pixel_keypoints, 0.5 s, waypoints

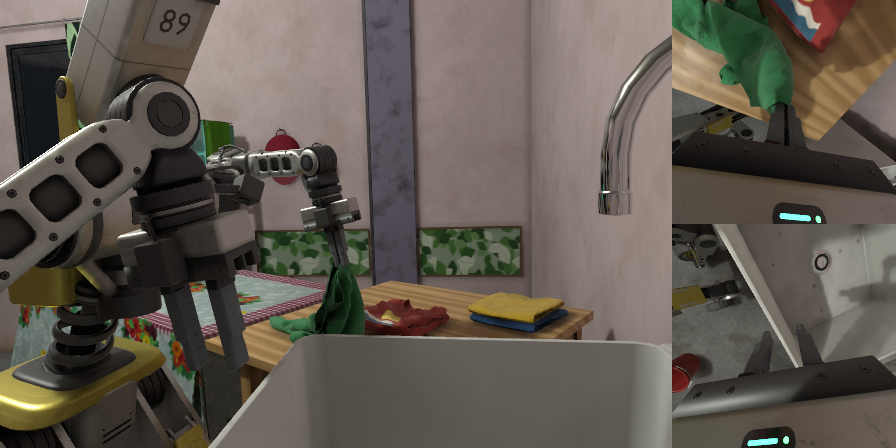R -107 115 484, 22 97 15, 89 -13 -44, 34. L 11 75 1115, 23 97 5, 89 -19 -42, 3. Base. Camera 400, -5 -99 -12

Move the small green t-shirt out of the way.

R345498500 L552553426563645431555645430
